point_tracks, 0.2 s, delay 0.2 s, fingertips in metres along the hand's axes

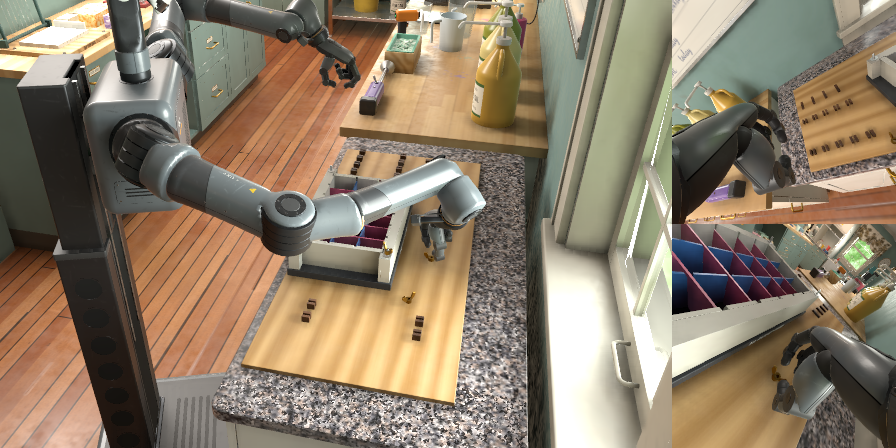R 216 61 1431, 0 84 55, -9 -55 83, 11, tips 17 27 107, 26 66 109, 6 44 75, -13 40 67. L 11 -375 1767, -1 83 55, -100 1 -3, 9, tips 17 -29 108, 25 -64 109, 6 -44 75, -13 -40 67. Base. Camera 874, 0 -84 -55
0: (437.0, 204.5, 1.365)
1: (433.7, 254.6, 1.418)
2: (430.6, 246.4, 1.444)
3 thumb: (0.017, 0.027, 0.107)
4 index: (0.026, 0.066, 0.109)
5 middle: (0.006, 0.044, 0.075)
6 ring: (-0.013, 0.040, 0.067)
10: (339.7, 43.0, 1.701)
11: (333.9, 86.3, 1.766)
12: (344.4, 86.2, 1.767)
13 thumb: (0.017, -0.029, 0.108)
14 index: (0.025, -0.064, 0.109)
15 middle: (0.006, -0.044, 0.075)
16 ring: (-0.013, -0.040, 0.067)
base: (0.000, 0.000, 0.000)

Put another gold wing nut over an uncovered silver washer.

0: (437.4, 204.6, 1.369)
1: (433.4, 254.6, 1.422)
2: (430.8, 246.4, 1.448)
4 index: (0.025, 0.066, 0.109)
5 middle: (0.006, 0.044, 0.074)
6 ring: (-0.013, 0.040, 0.066)
10: (339.6, 42.8, 1.701)
11: (333.7, 86.1, 1.766)
12: (344.3, 86.1, 1.767)
